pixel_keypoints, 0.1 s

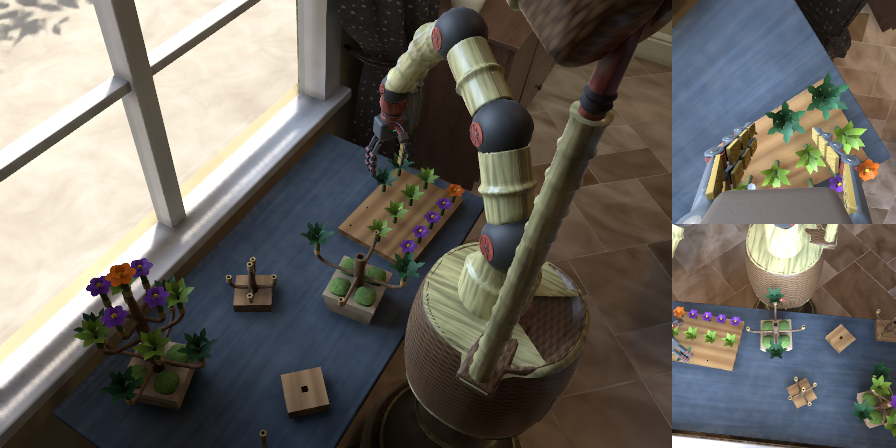R 154 -183 1830, -3 67 74, 91 -28 29, 89. Base. Camera 1390, 3 -66 -75

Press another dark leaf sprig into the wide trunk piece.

R553365503533417503564404503 B500500500
